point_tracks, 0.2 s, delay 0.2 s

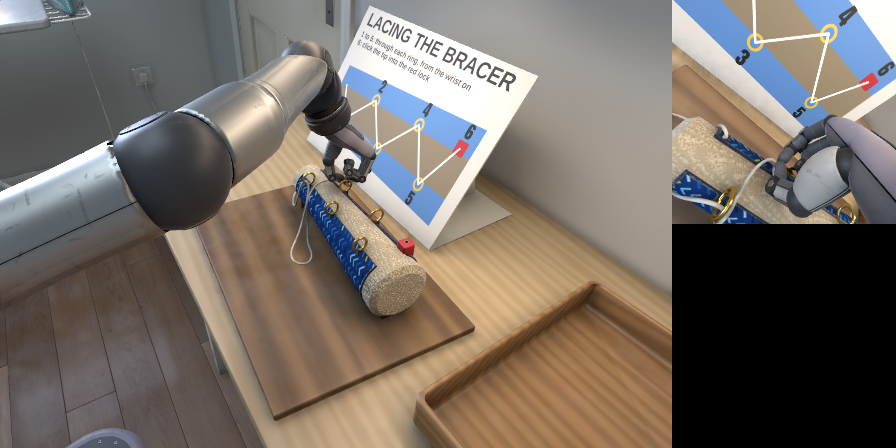R 10 -63 729, -22 81 55, 93 1 36, 0, tips 15 34 90, 15 48 91, 5 37 57, -8 35 50. Base. Camera 509, 1 -77 -63
0: (359.9, 112.0, 0.663)
1: (335.5, 182.8, 0.725)
2: (347.2, 183.3, 0.732)
3: (0.015, 0.034, 0.090)
4: (0.015, 0.048, 0.091)
5: (0.005, 0.037, 0.057)
6: (-0.008, 0.035, 0.050)
base: (0.000, 0.000, 0.000)

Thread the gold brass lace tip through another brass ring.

0: (364.4, 116.1, 0.661)
1: (339.7, 187.0, 0.723)
2: (351.5, 187.5, 0.730)
3: (0.015, 0.035, 0.090)
4: (0.016, 0.046, 0.091)
5: (0.005, 0.037, 0.058)
6: (-0.008, 0.035, 0.051)
